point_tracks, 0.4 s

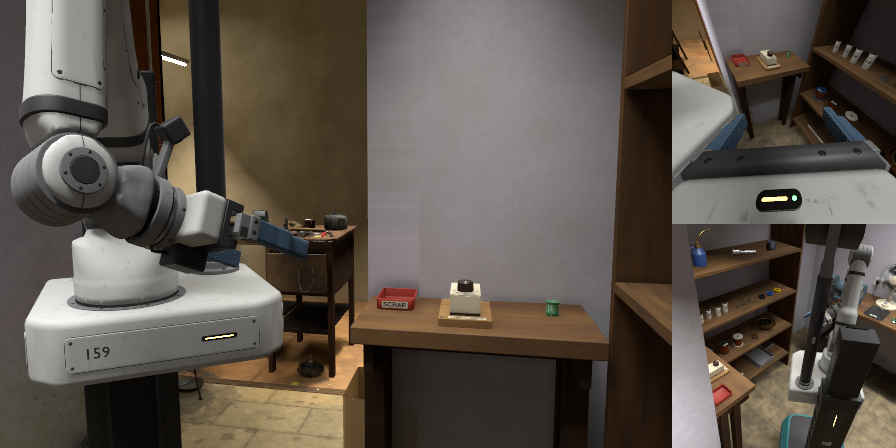R -85 33 626, 67 32 67, 73 -12 -68, 110. Base. Camera 323, -1 -99 -12
0: (168.7, 218.1, 0.546)
1: (226.8, 256.4, 0.670)
2: (299.2, 246.6, 0.583)
base: (0.000, 0.000, 0.000)

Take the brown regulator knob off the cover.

0: (268.4, 214.7, 0.628)
1: (281.5, 258.2, 0.752)
2: (365.3, 252.3, 0.686)
